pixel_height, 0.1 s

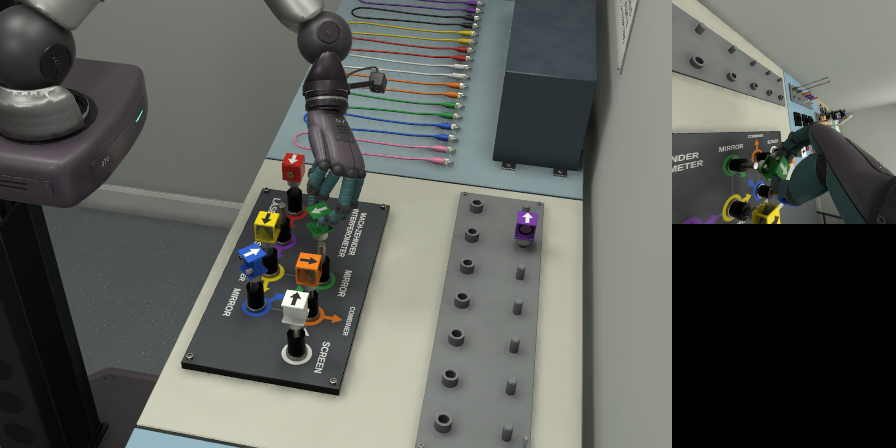R -16 770 956, -37 90 -24, 54 0 -84, 24, tips 14 26 124, 23 64 125, 6 66 126, -10 43 56, -22 42 51. Base. Camera 915, 0 64 77, 100 0 0

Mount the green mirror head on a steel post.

R322211142500500500485t500513497i499495498m500493498r500500500l501500500 B500500500
